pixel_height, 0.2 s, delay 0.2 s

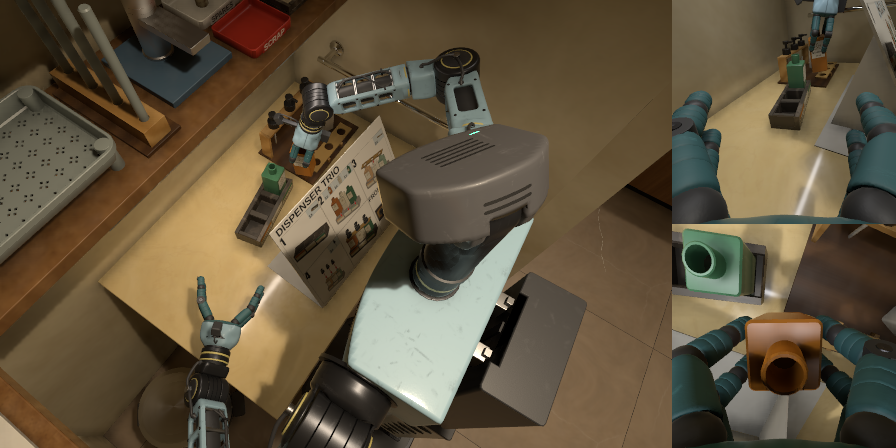R -53 953 685, -19 98 9, 24 -4 97, 45, tips 19 -31 131, 19 31 131, -19 30 131, -19 -31 131. L -200 935 291, 10 7 99, 99 13 -10, 112, tips 19 66 131, 19 -66 131, -19 -66 131, -19 66 131. Base. Camera 1099, 4 90 44, 100 -4 0

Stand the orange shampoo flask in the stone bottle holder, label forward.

R298171151496457497485t500508498i500486497m500486497r500513497 L230289164 B500500500
